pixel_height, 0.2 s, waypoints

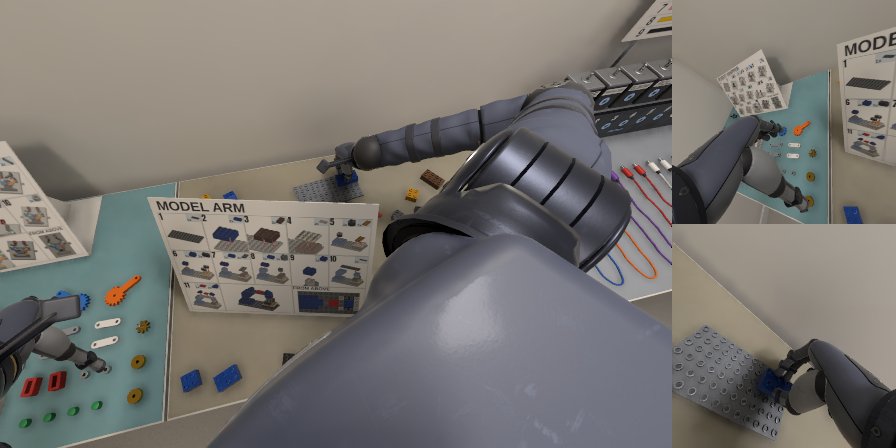R 25 646 513, 0 100 2, -33 -2 94, 16, tips 14 31 124, 24 62 126, 6 62 124, -10 41 63, -21 40 57. L -379 438 52, 0 100 0, 72 0 -69, 96, tips 15 12 123, 21 -106 124, 4 -106 125, -13 -107 122, -28 -104 102. Base. Head -46 62. Camera 688, 0 88 47, 100 0 0

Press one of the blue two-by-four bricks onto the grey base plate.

R344177023499500500485t502508498i500496499m500498500r500500500l500500500 L078332249500500500500 B500500500
